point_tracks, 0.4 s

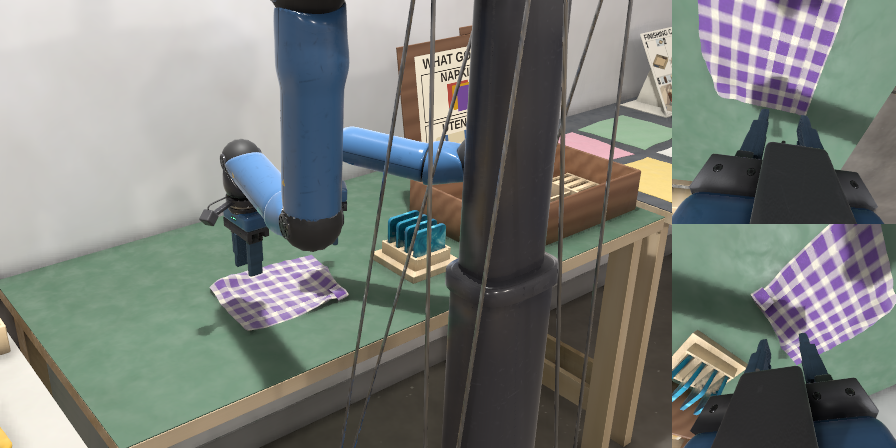R -29 29 1732, -2 89 46, -99 3 -10, 42. L -174 80 1639, 2 91 42, 58 33 -74, 42. Base. Camera 1678, -1 -91 -42
0: (322.2, 185.0, 1.677)
1: (336.0, 236.4, 1.735)
2: (306.6, 237.2, 1.729)
10: (243.7, 208.0, 1.588)
11: (255.5, 268.9, 1.616)
12: (239.9, 257.4, 1.662)
base: (0.000, 0.000, 0.000)

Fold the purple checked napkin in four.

0: (319.8, 189.5, 1.682)
1: (334.1, 241.6, 1.735)
2: (304.8, 240.6, 1.738)
10: (244.4, 211.6, 1.597)
11: (256.1, 272.2, 1.624)
12: (240.6, 260.7, 1.670)
